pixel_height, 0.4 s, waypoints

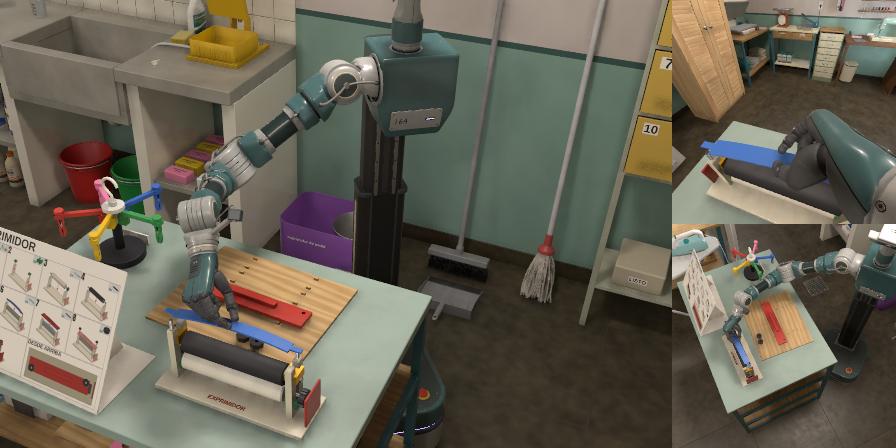R -191 967 1112, 52 81 -27, -40 -4 -91, 5, tips 15 32 123, 16 59 124, 7 45 63, -10 43 56, -22 42 51. Base. Camera 1171, 1 55 83, 100 -2 0

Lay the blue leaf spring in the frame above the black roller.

R228325190506506494495t502511497i502489496m500500501r500500500l500500500 B500500500
